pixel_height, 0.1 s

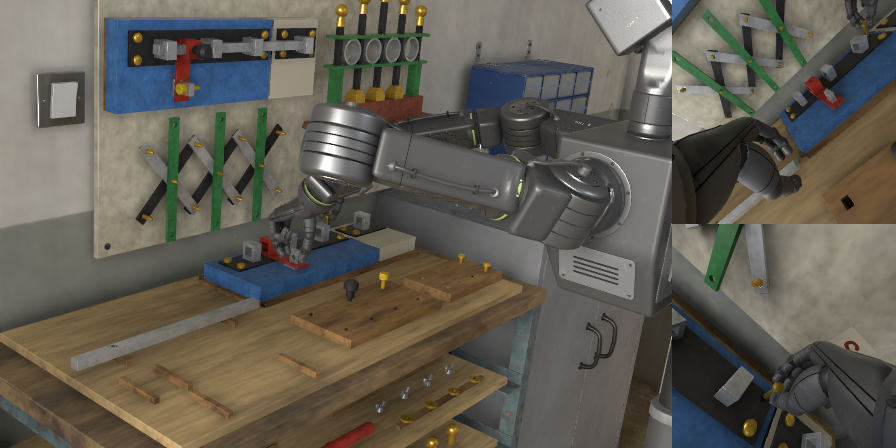R 31 539 1778, -2 100 2, -76 -3 65, 9, tips 12 28 105, 21 50 105, 5 50 105, -8 36 47, -18 35 43. L -31 500 1408, 0 100 1, 76 0 -65, 27, tips 13 -20 104, 20 -59 105, 6 -59 105, -8 -33 55, -18 -33 50. Base. Camera 636, 3 30 95, 100 -9 0

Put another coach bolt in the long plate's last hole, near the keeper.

R328214097501500502491t501510497i499494498m500496498r500499501l500500500 L292252136500500500501t500500500r500500500l500500500 B500500500
